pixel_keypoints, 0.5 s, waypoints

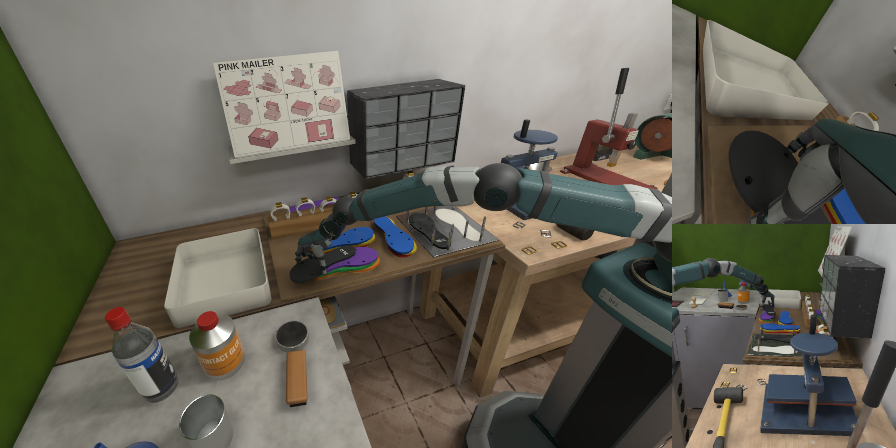R -76 129 976, 0 90 44, -84 -24 48, 58, tips 15 -3 125, 15 96 126, 6 44 72. Base. Camera 1581, -6 -84 -54

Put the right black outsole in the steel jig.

R473508498483564503466555494t500526501i501475502m500500494 B500500500
